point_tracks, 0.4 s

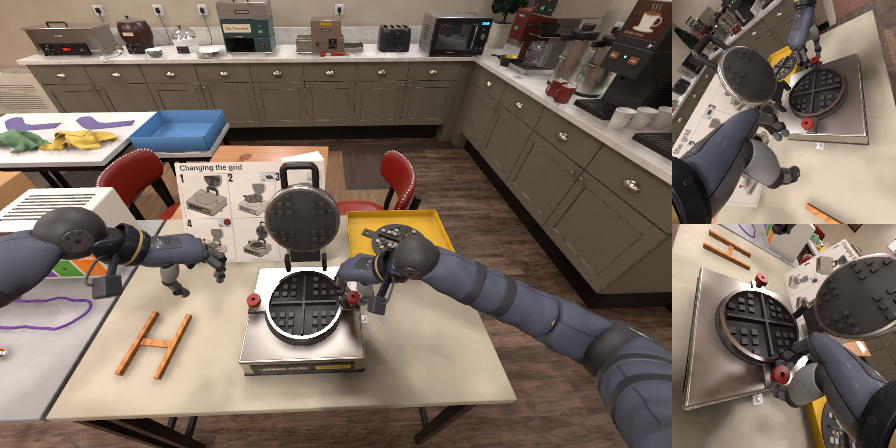R 39 166 621, 0 72 69, -83 -38 40, 24, tips 15 26 124, 24 65 126, 6 66 126, -10 40 66, -21 39 59. L -270 119 542, 0 72 69, -80 41 -43, 50, tips 15 -14 124, 23 -79 126, 6 -80 125, -10 -41 65, -21 -39 59. Base. Camera 1465, 0 -72 -69
0: (354.8, 262.8, 0.538)
1: (360.4, 300.0, 0.613)
2: (344.0, 290.6, 0.630)
3: (0.015, 0.026, 0.124)
4: (0.024, 0.065, 0.126)
5: (0.006, 0.066, 0.126)
6: (-0.010, 0.040, 0.066)
7: (-0.021, 0.039, 0.059)
10: (176.5, 241.9, 0.459)
11: (182.2, 291.2, 0.527)
12: (217.7, 273.6, 0.558)
13: (0.015, -0.014, 0.124)
14: (0.023, -0.079, 0.126)
15: (0.006, -0.080, 0.125)
16: (-0.010, -0.041, 0.065)
17: (-0.021, -0.039, 0.059)
base: (0.000, 0.000, 0.000)

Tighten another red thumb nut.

0: (354.6, 263.0, 0.539)
1: (353.7, 299.5, 0.614)
2: (350.4, 291.7, 0.629)
3: (0.021, 0.072, 0.101)
4: (0.020, 0.039, 0.115)
5: (0.005, 0.042, 0.113)
6: (-0.010, 0.040, 0.061)
7: (-0.020, 0.039, 0.055)
10: (176.6, 241.9, 0.459)
11: (182.3, 291.2, 0.527)
12: (217.8, 273.7, 0.557)
17: (-0.021, -0.039, 0.060)
